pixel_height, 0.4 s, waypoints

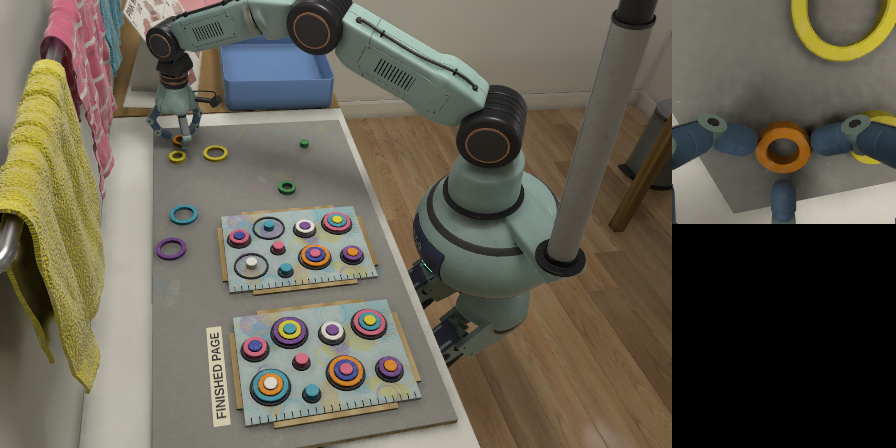R -295 817 1131, -1 100 0, -55 -1 -83, 41, tips 0 -28 133, 25 14 133, -25 14 133. Base. Camera 839, 6 68 73, 100 -9 0

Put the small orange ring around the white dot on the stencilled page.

R180140018499500500499t500500500i499500500m500500500 B500500500
